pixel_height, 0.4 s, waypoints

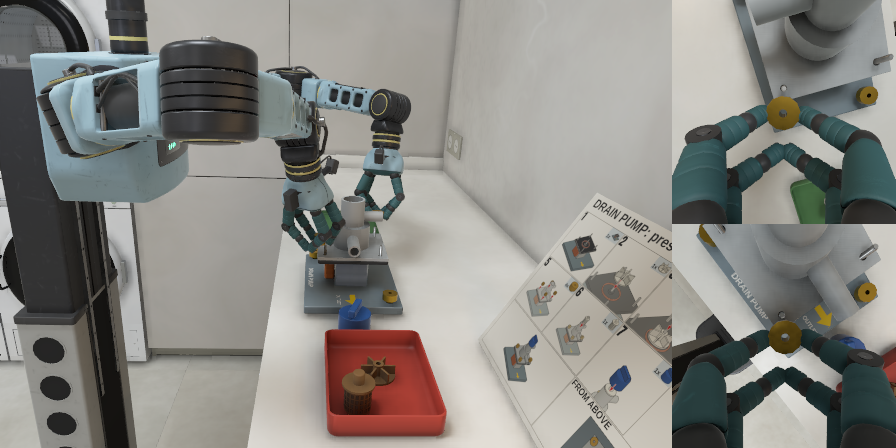R -26 331 836, 14 97 21, 84 0 -54, 20, tips 19 -17 130, 19 19 131, -19 6 126, -19 -5 126. L 103 332 1017, -6 96 -26, -97 0 25, 19, tips 19 17 130, 19 -19 131, -19 -5 126, -19 5 126. Base. Camera 463, 1 34 94, 100 -4 0

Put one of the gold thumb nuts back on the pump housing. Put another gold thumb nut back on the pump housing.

R314241130500500500485t500515494i500475488m500490495r500510495 L378212131500500500485t500482492i500531483m500515491r500485491 B500500500
